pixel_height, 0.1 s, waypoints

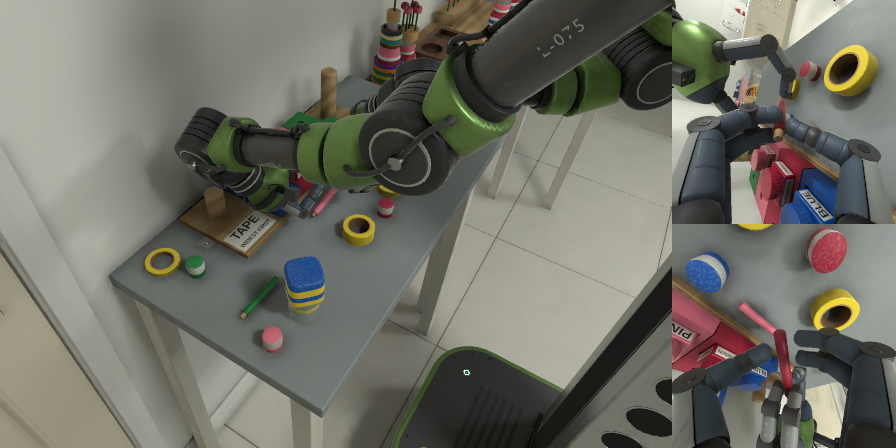R 38 620 695, -30 94 -16, 47 0 -88, 21, tips 0 -20 128, 12 18 130, -12 18 130. L 1 601 674, 81 35 47, -12 89 -44, 1, tips 0 9 129, 12 -10 130, -12 -8 130. Base. Camera 689, 2 72 69, 100 -3 0

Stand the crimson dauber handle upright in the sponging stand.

R344181069500500499505t500498502i500503501m500502500 L324181088500500500499t500498499i500502499m500500500 B500499500
